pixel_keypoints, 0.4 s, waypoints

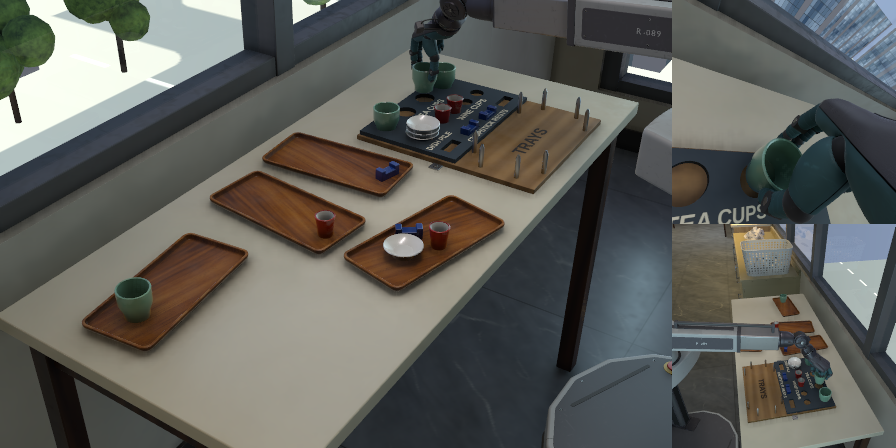R 202 -352 2034, 1 83 55, -40 -50 77, 51, tips 15 14 122, 23 80 123, 6 80 123, -8 29 65, -17 31 57. Base. Camera 1755, -2 -83 -56

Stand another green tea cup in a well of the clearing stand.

R589203504593283507581270501t501513498i499495500m500492499r500500499l501500501 B500500500
